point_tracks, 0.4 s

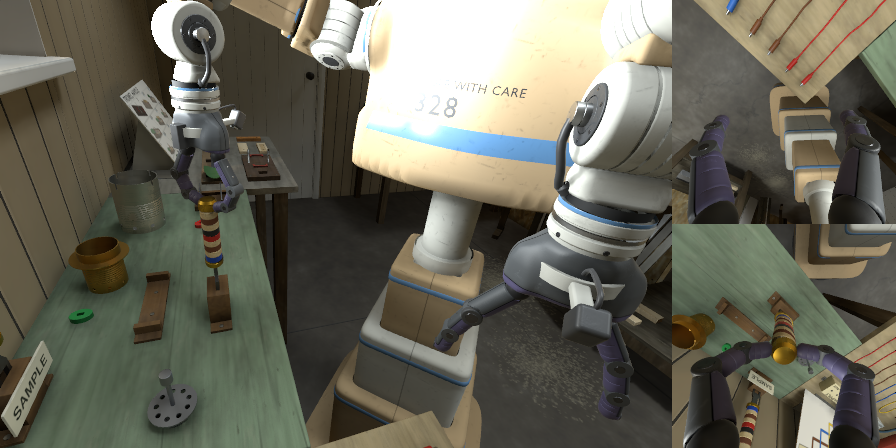R -196 -24 512, -7 88 48, 87 29 -39, 24, tips 0 -20 130, 0 20 131. L 181 141 322, -7 87 48, -89 -27 36, 126, tips 0 75 146, 0 -74 147. Base. Camera 454, 8 -87 -48
0: (198.8, 129.1, 0.455)
1: (198.2, 203.9, 0.521)
2: (218.6, 211.5, 0.503)
3: (0.000, -0.020, 0.130)
4: (0.000, 0.020, 0.131)
10: (572.2, 268.7, 0.265)
11: (444.6, 338.8, 0.348)
12: (610.2, 403.3, 0.296)
13: (0.000, 0.075, 0.146)
14: (0.000, -0.074, 0.147)
base: (0.000, 0.000, 0.000)

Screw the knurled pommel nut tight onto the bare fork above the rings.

0: (197.5, 121.9, 0.450)
1: (190.6, 196.0, 0.521)
2: (224.7, 208.3, 0.493)
3: (0.000, -0.034, 0.132)
4: (0.000, 0.033, 0.132)
10: (572.4, 268.6, 0.265)
11: (444.7, 338.6, 0.348)
12: (610.1, 403.2, 0.296)
